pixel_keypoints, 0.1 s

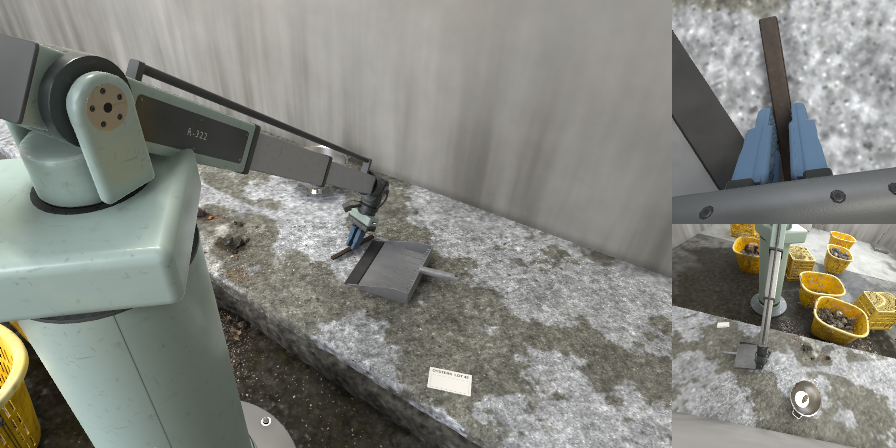R 58 69 1699, -35 88 32, -63 -47 62, 15. Camera 1119, -2 -79 -61

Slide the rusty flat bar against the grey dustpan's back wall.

R528488490520538490515535483
